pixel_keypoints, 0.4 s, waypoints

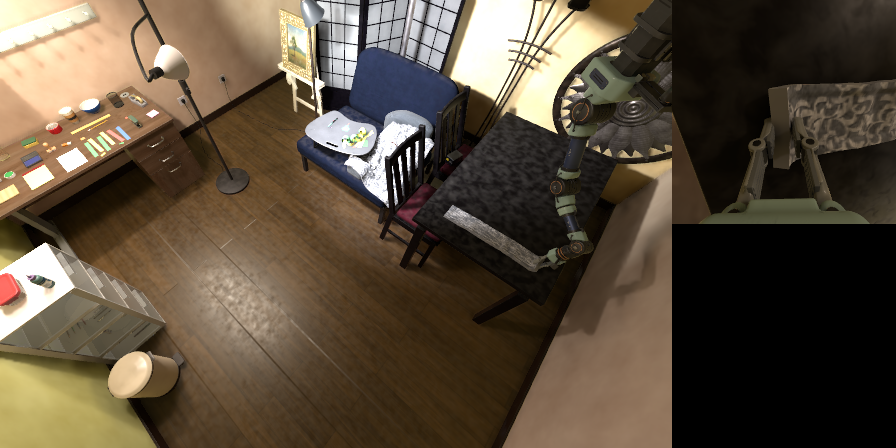R 1122 220 1552, -28 47 84, -70 -70 15, 21. Base. Camera 2246, -1 -51 -86

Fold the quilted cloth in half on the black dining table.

R719545501701559502698555500 B500500500
